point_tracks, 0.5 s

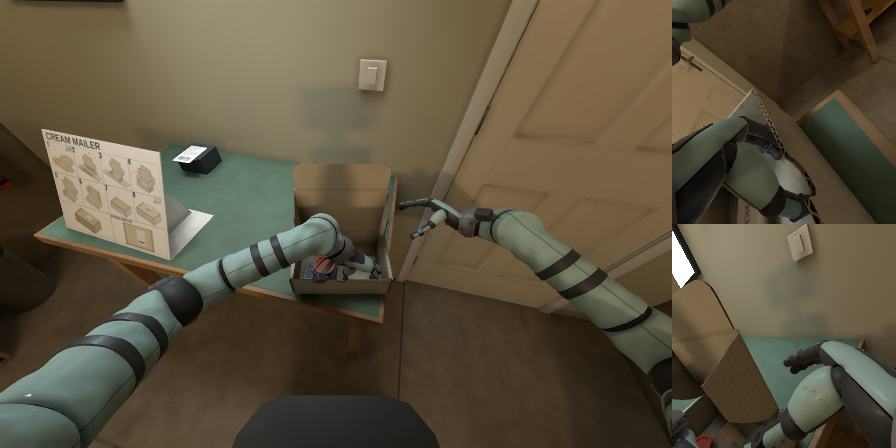R 174 -11 544, -90 34 28, -7 -74 66, 81, tips 13 -11 103, 18 88 104, 3 89 105. L 64 148 596, 1 67 74, -100 0 1, 53, tips 13 -6 104, 18 -71 105, 4 -70 105. Base. Head 0 40. Camera 556, 0 -67 -74
0: (458.9, 200.7, 0.511)
1: (413.2, 234.8, 0.510)
2: (401.2, 204.4, 0.577)
3: (0.013, -0.011, 0.103)
4: (0.018, 0.088, 0.104)
5: (0.003, 0.089, 0.105)
10: (362.7, 252.9, 0.506)
11: (345.4, 278.6, 0.596)
12: (372.7, 278.6, 0.595)
13: (0.013, -0.006, 0.104)
14: (0.018, -0.071, 0.105)
15: (0.004, -0.070, 0.105)
base: (0.000, 0.000, 0.000)
head: (0.000, 0.699)

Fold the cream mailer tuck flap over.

0: (462.0, 199.3, 0.537)
1: (424.4, 236.7, 0.526)
2: (405.9, 207.6, 0.591)
4: (0.018, 0.089, 0.104)
10: (362.2, 245.8, 0.485)
11: (352.7, 273.7, 0.574)
12: (364.4, 273.7, 0.574)
13: (0.015, -0.037, 0.098)
14: (0.017, -0.050, 0.102)
15: (0.004, -0.058, 0.103)
